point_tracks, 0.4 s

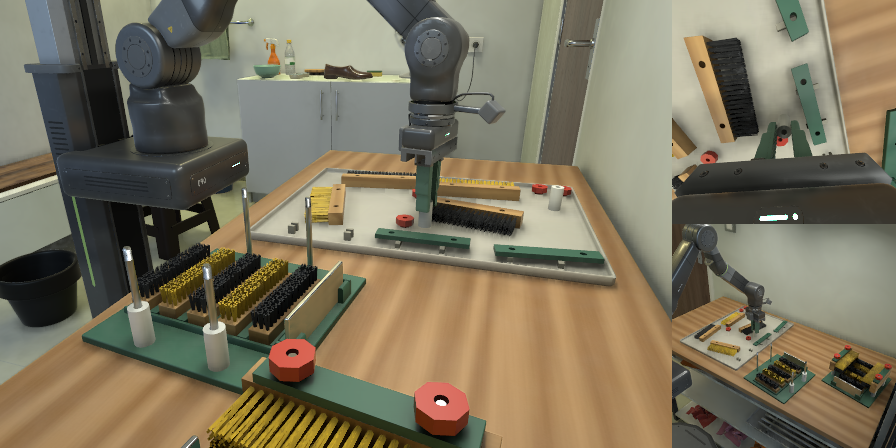R 141 -35 719, 1 93 38, -52 33 -79, 19. Base. Camera 301, -1 -92 -38
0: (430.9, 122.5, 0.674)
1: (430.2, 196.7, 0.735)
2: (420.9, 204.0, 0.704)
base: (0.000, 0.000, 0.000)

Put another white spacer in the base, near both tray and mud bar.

0: (412.0, 91.5, 0.630)
1: (411.9, 173.8, 0.687)
2: (403.3, 179.1, 0.663)
